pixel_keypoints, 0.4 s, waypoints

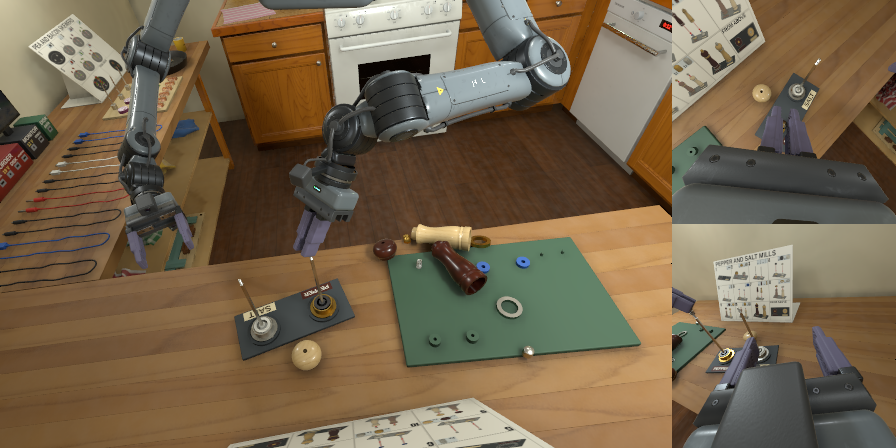R -326 51 700, 47 71 -52, -88 40 -25, 78. L -51 38 631, -36 88 33, -67 -48 57, 11. Base. Camera 686, -11 -69 -71

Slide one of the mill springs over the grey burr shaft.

R316473500354522500303554500 L500500612475577599481586611
